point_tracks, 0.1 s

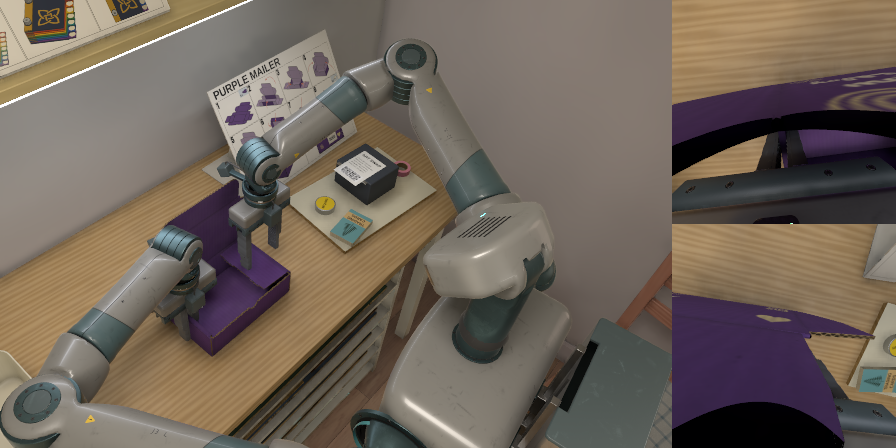R -164 61 1310, -9 68 73, 64 -52 57, 71. L -301 218 1242, -10 67 73, 63 -52 57, 9. Base. Camera 1097, 10 -68 -73
0: (259.2, 212.7, 1.222)
1: (243.7, 263.1, 1.284)
2: (273.7, 239.9, 1.336)
10: (182.8, 295.5, 1.154)
11: (193.1, 325.4, 1.250)
12: (182.1, 334.3, 1.234)
base: (0.000, 0.000, 0.000)

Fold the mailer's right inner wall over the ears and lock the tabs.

0: (257.1, 221.5, 1.236)
1: (243.5, 269.7, 1.300)
2: (270.1, 248.9, 1.346)
10: (182.6, 298.0, 1.161)
11: (192.2, 328.7, 1.255)
12: (183.1, 336.1, 1.241)
